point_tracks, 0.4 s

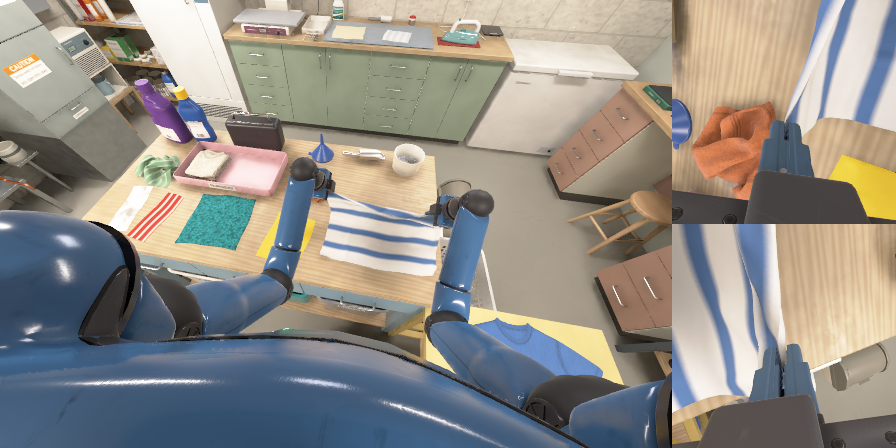R 330 -28 789, -11 10 99, 19 -97 12, 7. L -23 -119 826, 29 12 95, -18 98 -6, 2. Base. Camera 798, 0 -53 -85
0: (449.9, 209.7, 0.671)
1: (428.3, 219.0, 0.788)
2: (429.4, 211.4, 0.791)
10: (317.0, 181.3, 0.712)
11: (328.3, 193.6, 0.825)
12: (329.4, 187.9, 0.826)
base: (0.000, 0.000, 0.000)

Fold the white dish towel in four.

0: (446.1, 203.9, 0.723)
1: (426.0, 216.5, 0.837)
2: (426.7, 209.9, 0.843)
10: (322.2, 179.8, 0.770)
11: (331.7, 193.3, 0.882)
12: (332.7, 188.5, 0.885)
